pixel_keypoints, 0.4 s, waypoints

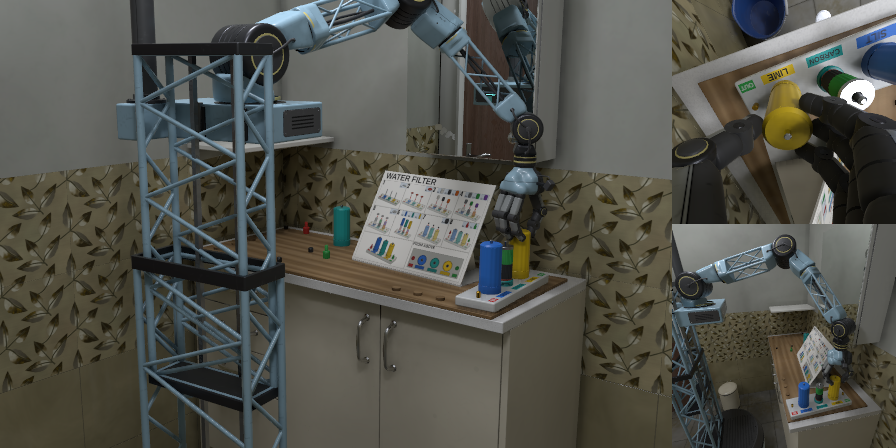R 500 19 2182, -1 98 20, -87 10 -48, 51, tips 0 -34 176, 30 24 177, 0 40 179, -30 25 176. Base. Camera 1493, 0 -98 -20

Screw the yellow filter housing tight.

R684444499689506504674513494t500498500i500503500m500502500r500502500 B500500500
